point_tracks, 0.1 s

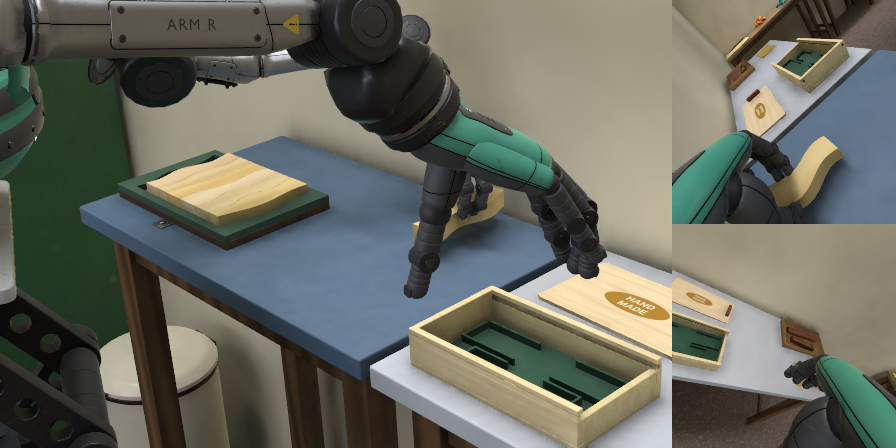R 114 30 804, 8 91 41, 96 -18 22, 96, tips 15 -12 123, 21 106 124, 4 106 125, -13 107 122, -28 104 102. L 157 -27 1444, 11 93 36, -52 -25 82, 27, tips 15 -24 124, 24 -66 125, 7 -68 125, -10 -40 63, -21 -40 57. Base. Camera 638, -8 -91 -41
0: (490.0, 106.5, 0.754)
1: (417.4, 281.1, 0.791)
2: (567.1, 250.0, 0.817)
3: (0.015, -0.012, 0.123)
4: (0.021, 0.106, 0.124)
5: (0.004, 0.106, 0.125)
6: (-0.013, 0.107, 0.122)
7: (-0.028, 0.104, 0.102)
10: (450.0, 112.6, 1.401)
11: (446.0, 197.8, 1.464)
12: (468.4, 206.6, 1.425)
13: (0.015, -0.024, 0.124)
14: (0.024, -0.066, 0.125)
15: (0.007, -0.068, 0.125)
16: (-0.010, -0.040, 0.063)
17: (-0.021, -0.040, 0.057)
base: (0.000, 0.000, 0.000)

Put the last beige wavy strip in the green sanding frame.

0: (489.3, 106.4, 0.754)
1: (416.9, 281.1, 0.791)
2: (566.6, 249.9, 0.817)
10: (443.0, 91.5, 1.395)
11: (442.8, 179.3, 1.451)
12: (458.0, 184.9, 1.425)
13: (0.017, -0.045, 0.118)
14: (0.022, -0.054, 0.122)
15: (0.006, -0.057, 0.121)
16: (-0.010, -0.041, 0.061)
17: (-0.020, -0.040, 0.056)
